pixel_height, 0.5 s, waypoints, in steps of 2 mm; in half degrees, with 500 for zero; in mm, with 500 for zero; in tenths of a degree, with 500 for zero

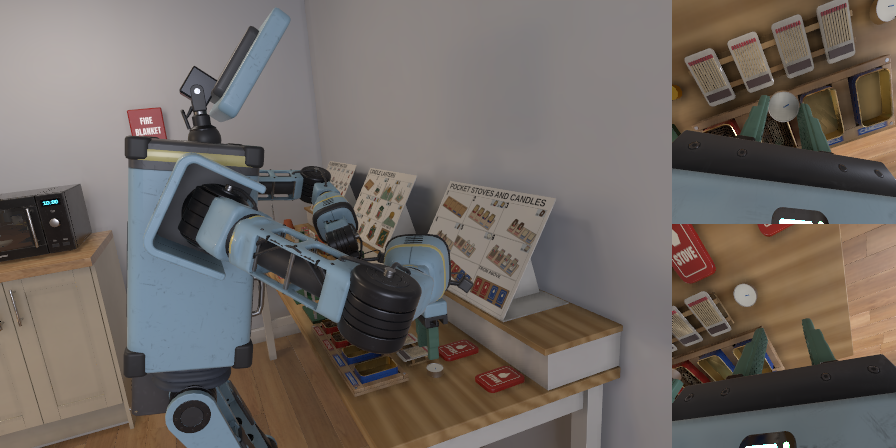R 144 480 835, 0 100 0, 20 0 -98, 45. L 35 500 1057, 24 97 -7, -23 -1 -97, 36. Base. Camera 1386, -2 23 97, 99 10 0

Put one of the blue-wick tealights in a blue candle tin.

R427346453500500500500 L366332434499515498495 B500500500
